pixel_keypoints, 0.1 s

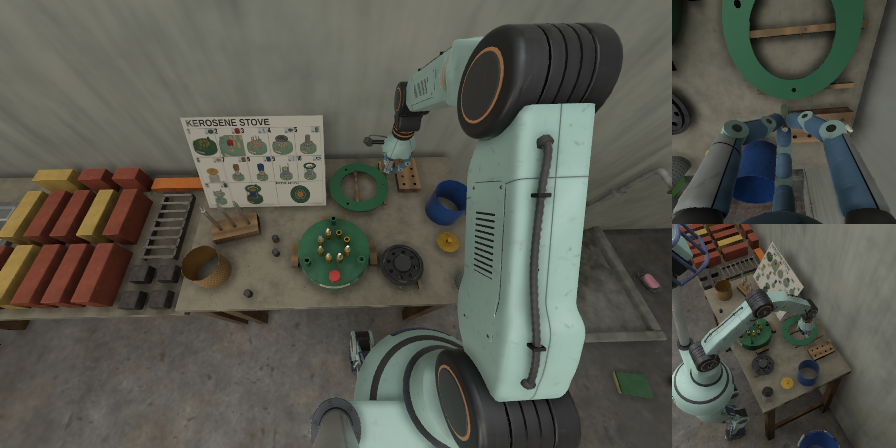R 181 -179 787, 0 45 89, 55 -75 38, 4, tips 0 -9 146, 9 6 146, -9 5 146. Base. Head 0 62. Camera 747, 0 -46 -89

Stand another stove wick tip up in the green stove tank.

R552389459544433466547428462t500510495i487493492m513493492 B500500500 E500499
